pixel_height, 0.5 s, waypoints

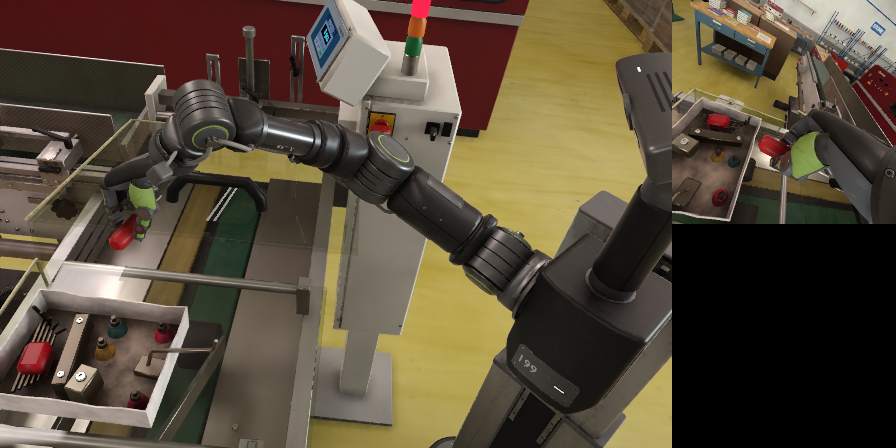R -249 521 545, -5 97 -22, -93 3 38, 9, tips 18 34 113, 20 69 113, 6 51 61, -12 47 56, -26 46 51. Camera 692, 5 67 74, 100 -8 0

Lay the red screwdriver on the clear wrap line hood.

R168150166489505503491t505530485i503471490m500500500r500500500l500500500
